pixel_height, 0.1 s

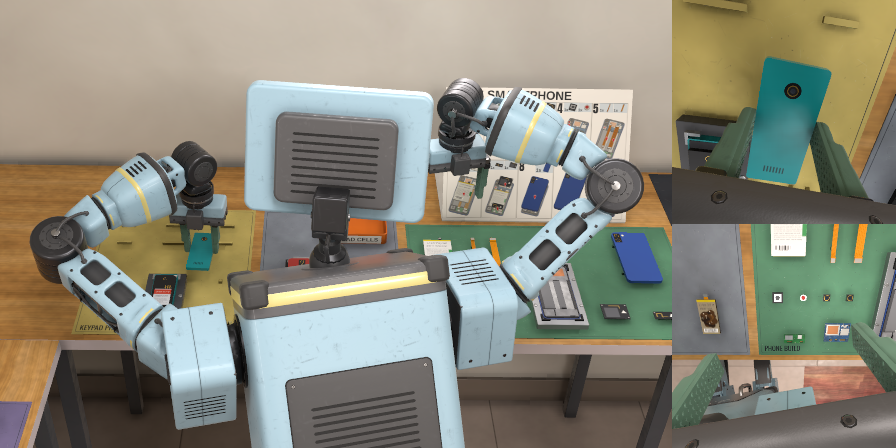R 244 1126 1524, 0 100 0, 97 0 24, 110. L -253 1304 1573, 1 100 0, 100 -1 -8, 48. Base. Camera 1370, 1 62 79, 100 -2 0

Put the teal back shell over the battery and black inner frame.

R449194244 L183258066499497501498 B500500500
